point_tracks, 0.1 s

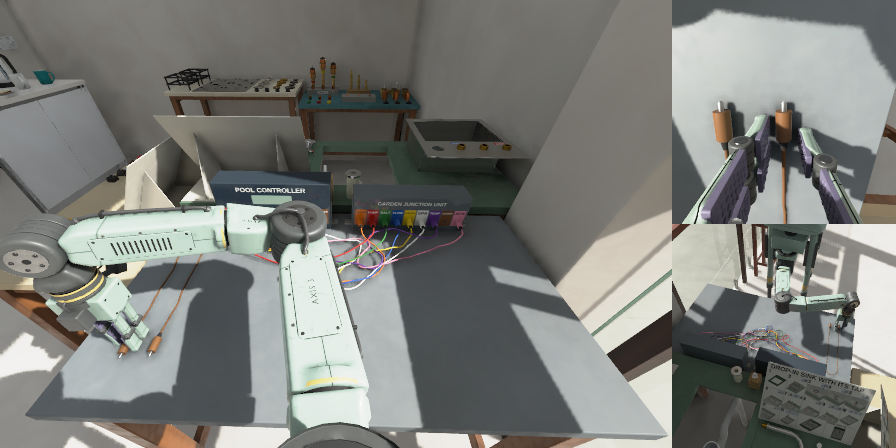R -417 224 512, 0 79 61, -100 3 -4, 27. Base. Camera 516, 0 -78 -63
0: (91.4, 298.5, 0.439)
1: (138.1, 334.8, 0.513)
2: (114.0, 335.8, 0.511)
base: (0.000, 0.000, 0.000)

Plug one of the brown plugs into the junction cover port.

0: (92.5, 298.7, 0.441)
1: (131.7, 335.6, 0.514)
2: (121.4, 336.1, 0.513)
